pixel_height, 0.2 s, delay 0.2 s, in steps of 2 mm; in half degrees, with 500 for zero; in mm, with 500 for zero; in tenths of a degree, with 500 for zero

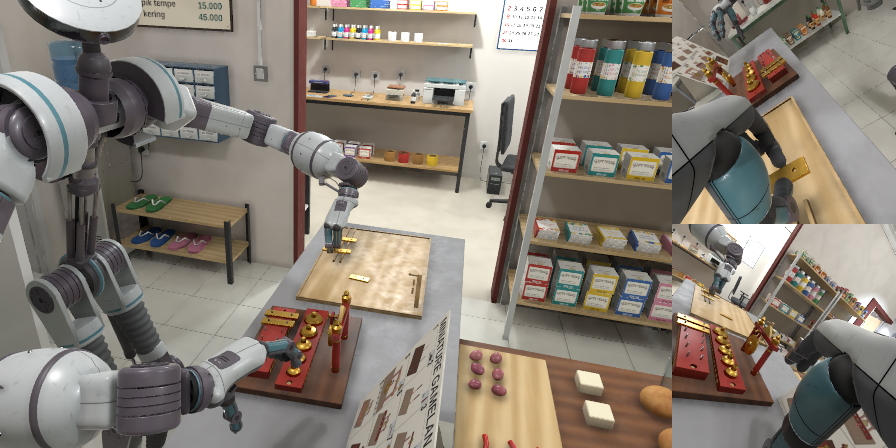R -108 626 670, 33 87 36, 58 -48 66, 119, tips 21 -14 152, 30 130 154, 6 130 154. L 18 699 1356, -2 100 -4, 22 5 97, 7, tips 24 -37 134, 27 -73 136, 9 -55 79. Base. Camera 1620, 1 41 91, 100 -4 0

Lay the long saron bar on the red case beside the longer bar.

R261388497t500500500i500500500m500500500 L322261464501499500493t501492496i502507496m500500500 B500500500
